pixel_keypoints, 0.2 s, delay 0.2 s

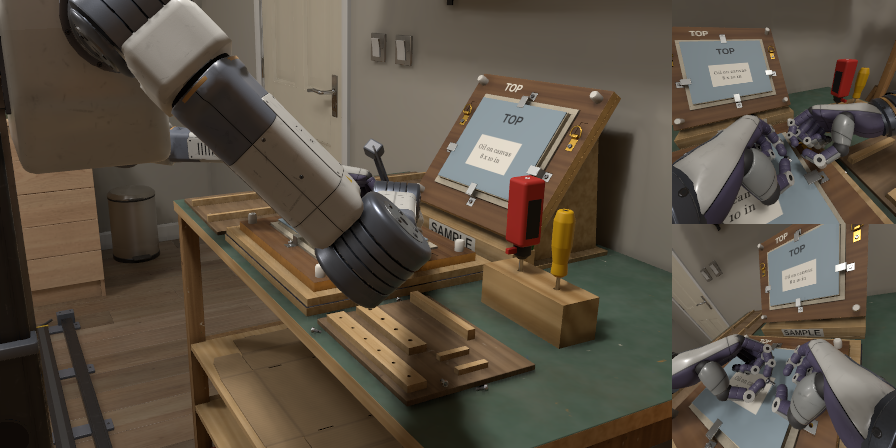R 73 -1 1282, -50 32 81, 80 -18 57, 5, tips 18 32 106, 18 62 108, 7 43 74, -10 41 65, -22 39 59. L 60 -8 1298, 38 89 -25, -91 31 -27, 0, tips 17 -35 106, 19 -54 108, 7 -44 72, -10 -41 63, -21 -39 58. Base. Camera 493, 0 -95 -30

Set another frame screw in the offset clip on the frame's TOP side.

R577462498532502496546497499t500499500i500500500m500500500r500499501l501500500 L509406502528494502537489502t500499499i500502499m500500500r500500500l500500500
